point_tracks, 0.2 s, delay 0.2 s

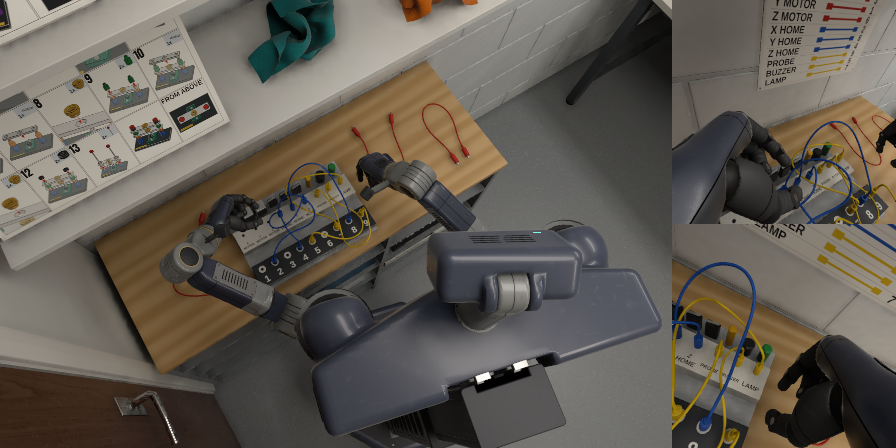R 73 -102 1398, -17 40 90, -46 -84 29, 12, tips 15 28 125, 15 66 126, 6 43 74, -10 40 66, -22 40 59. L -185 -24 1258, 69 4 72, 27 91 -31, 12, tips 15 -28 124, 15 -66 125, 7 -43 74, -10 -40 66, -22 -39 59. Base. Camera 1444, 1 -32 -95
0: (374.8, 159.5, 1.290)
1: (366.6, 188.4, 1.394)
2: (360.7, 178.2, 1.403)
3: (0.015, 0.028, 0.125)
4: (0.015, 0.066, 0.126)
5: (0.006, 0.043, 0.074)
6: (-0.010, 0.040, 0.066)
7: (-0.022, 0.040, 0.059)
10: (210.3, 209.7, 1.171)
11: (256.4, 219.1, 1.253)
12: (253.3, 206.5, 1.263)
13: (0.015, -0.028, 0.124)
14: (0.015, -0.066, 0.125)
15: (0.007, -0.043, 0.074)
16: (-0.010, -0.040, 0.066)
17: (-0.022, -0.039, 0.059)
base: (0.000, 0.000, 0.000)

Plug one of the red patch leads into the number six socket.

0: (371.3, 149.3, 1.312)
1: (372.9, 173.8, 1.422)
2: (364.9, 165.3, 1.430)
3: (0.015, 0.029, 0.125)
5: (0.006, 0.044, 0.074)
7: (-0.021, 0.040, 0.059)
10: (210.3, 209.8, 1.171)
11: (256.4, 219.1, 1.253)
12: (253.3, 206.5, 1.263)
15: (0.006, -0.043, 0.073)
17: (-0.021, -0.039, 0.059)
